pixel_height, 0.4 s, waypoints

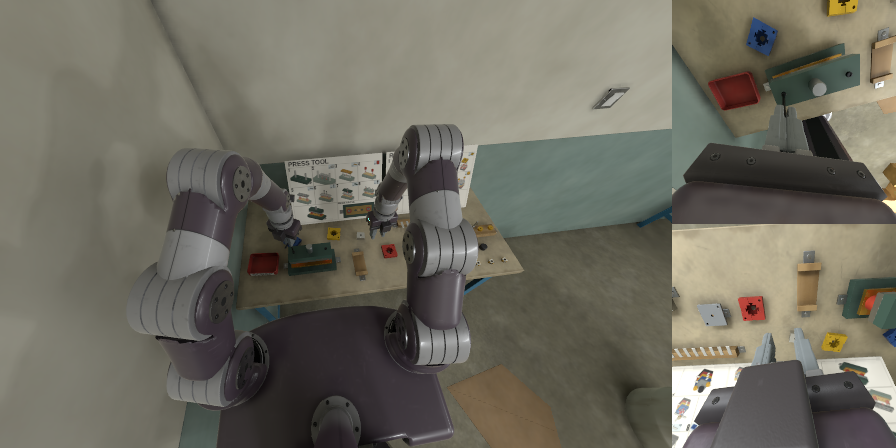R 156 717 448, 0 100 0, -97 -1 -26, 30. L -162 682 395, 0 100 1, 93 1 -36, 4. Camera 889, 0 82 57, 100 0 0

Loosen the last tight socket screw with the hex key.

R368234171500491500490 L283233239500498500496
